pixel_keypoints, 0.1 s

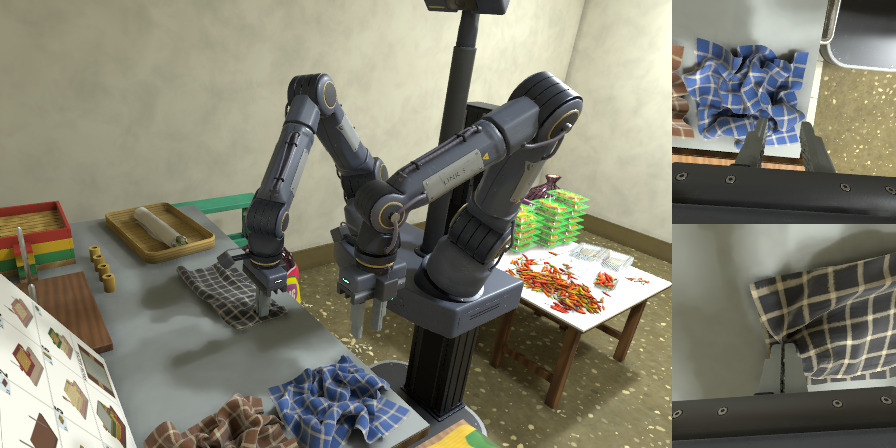R -162 187 1039, -11 89 44, -59 -42 69, 2. L 53 177 817, -8 92 39, 80 -18 57, 34. Base. Camera 1390, 7 -92 -39

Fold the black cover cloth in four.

R431554504429627505427621500 L537560500 B500500500
